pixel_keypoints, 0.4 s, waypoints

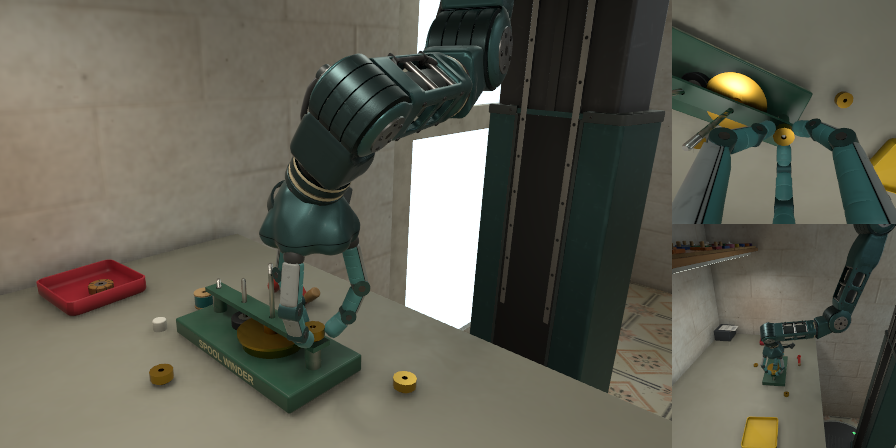R -25 107 532, 1 95 31, 64 23 -74, 24, tips 0 -20 153, 18 10 153, -17 10 152. Base. Camera 340, 0 -95 -31

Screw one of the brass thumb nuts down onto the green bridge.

R473487500454649467498644536t500499499i500500499m498501500 B500500500
